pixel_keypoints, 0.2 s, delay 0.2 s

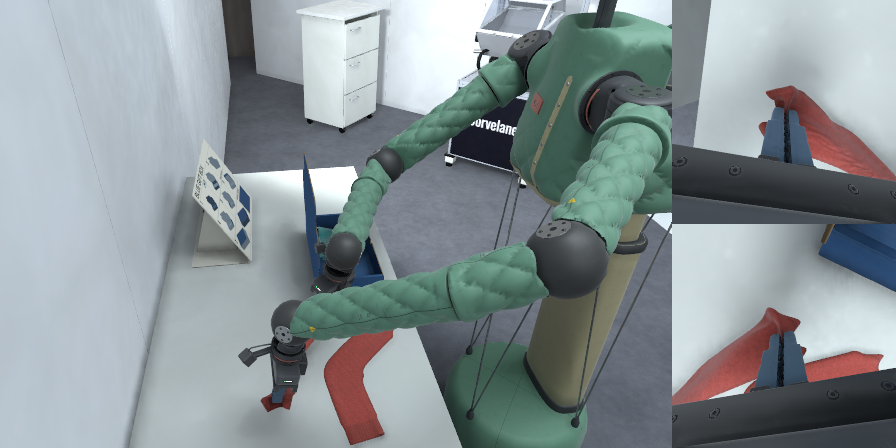R -26 208 1342, -21 69 69, 70 -39 60, 3. L -126 367 1094, -21 84 50, -19 -53 82, 3. Base. Camera 1013, 0 -84 -55

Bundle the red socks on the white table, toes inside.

R515558516502603516505599513 L484683507472739502474748508 B500500500
